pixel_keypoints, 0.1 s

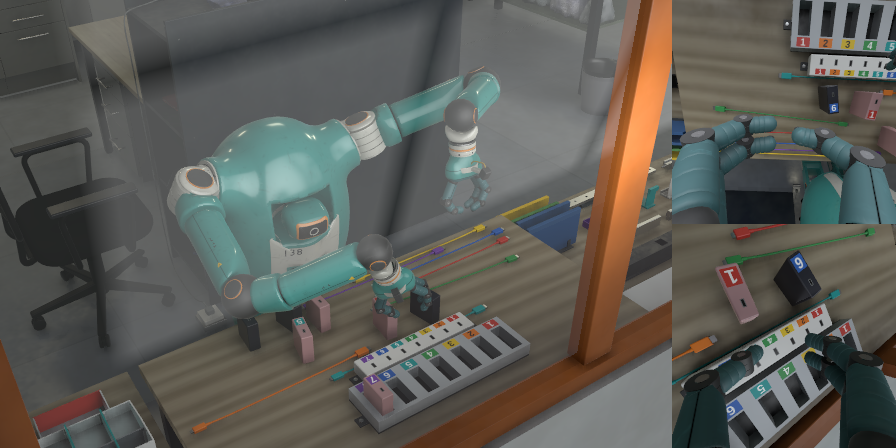R 159 183 1709, 35 54 76, 91 -40 -14, 46, tips 0 -32 146, 12 31 147, -12 31 147. L 300 -29 1804, 12 89 44, -85 32 -42, 14, tips 0 16 130, 12 -15 131, -12 -15 131. Base. Camera 1233, -4 -83 -55

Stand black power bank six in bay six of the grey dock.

R561565515561622509587603514t500500500i500500500m500500500 L625409500t500500500i500501500m500501500 B500500500
